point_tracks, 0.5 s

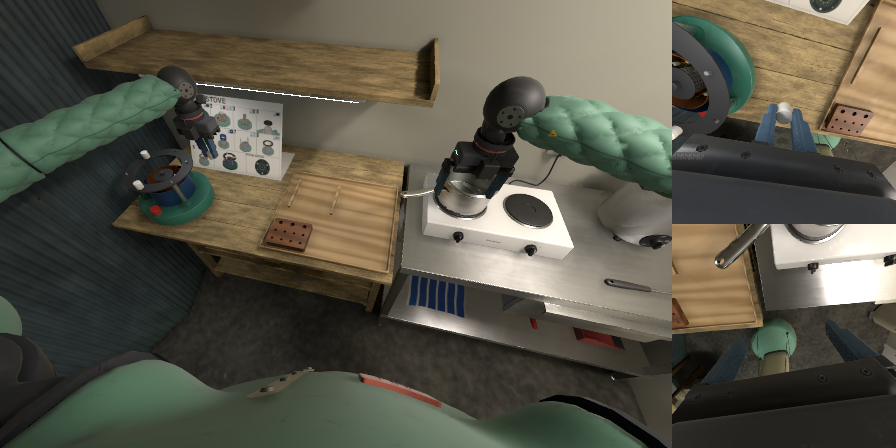R 305 -79 600, 0 60 80, 100 7 -5, 110. L -405 -228 809, 0 60 80, 97 18 -14, 21. Base. Camera 1556, 0 -60 -80
0: (487.1, 147.7, 0.504)
1: (435.1, 188.4, 0.603)
2: (490.9, 191.8, 0.596)
10: (192.2, 117.1, 0.713)
11: (215.0, 153.0, 0.806)
12: (203.6, 151.2, 0.812)
base: (0.000, 0.000, 0.000)

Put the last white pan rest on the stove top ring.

0: (486.9, 147.6, 0.504)
1: (434.9, 188.3, 0.603)
2: (490.7, 191.8, 0.596)
10: (159.5, 111.9, 0.739)
11: (182.3, 146.8, 0.833)
12: (177.0, 145.9, 0.836)
